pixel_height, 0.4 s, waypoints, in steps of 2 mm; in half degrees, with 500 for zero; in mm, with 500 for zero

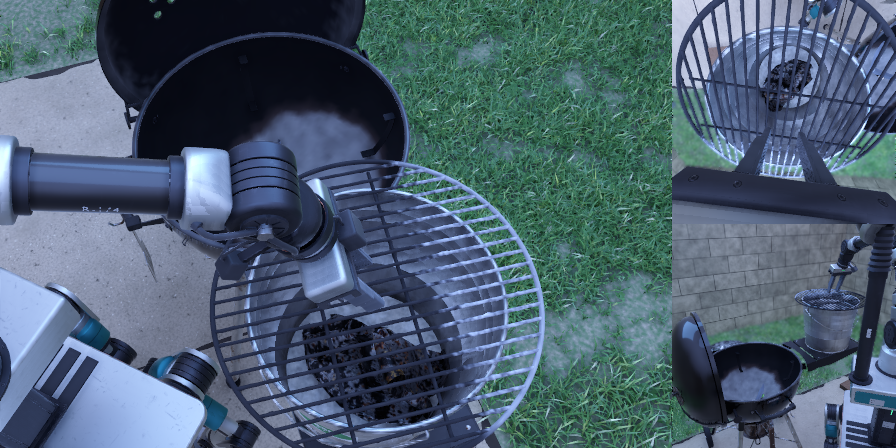R 44 754 352, 39 91 10, -23 -1 97, 48. Camera 1858, 1 87 50, 100 -1 0

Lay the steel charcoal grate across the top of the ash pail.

R360252594500500500532
